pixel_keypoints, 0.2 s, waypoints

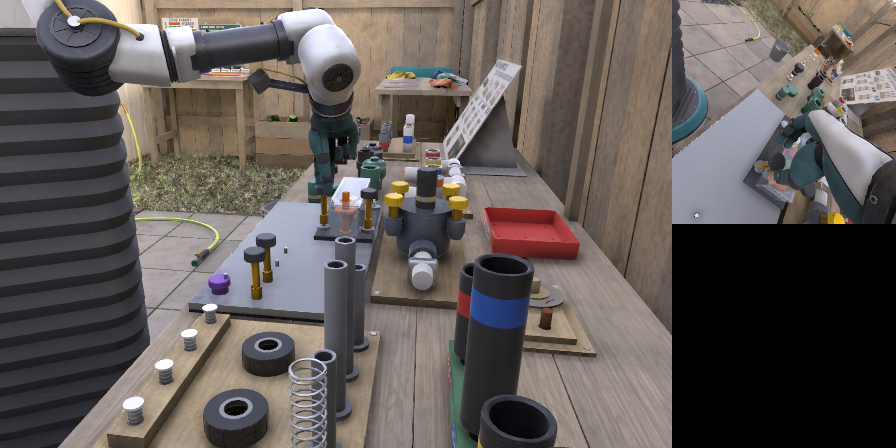R -20 -69 886, 0 95 32, 3 -32 95, 36, tips 7 17 125, 24 68 125, 6 69 125, -10 41 64, -21 39 58. Base. Camera 326, 0 -94 -33

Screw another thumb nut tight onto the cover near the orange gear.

R475329479475446486478435476t511511499i500499500m500499500r500500502l500500501 B500500500
